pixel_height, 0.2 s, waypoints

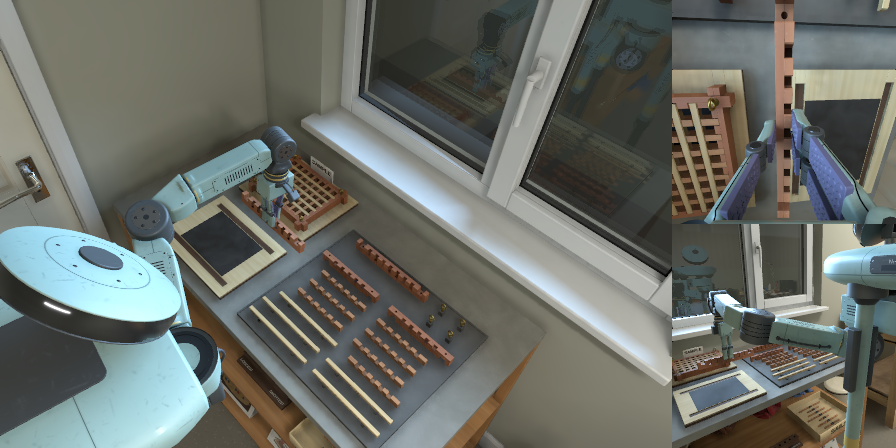R -133 1138 1036, -10 99 -7, -72 -12 -69, 15. Base. Camera 1250, 3 75 66, 100 -4 0

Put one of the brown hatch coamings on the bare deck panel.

R255210105499500503485 B500500500
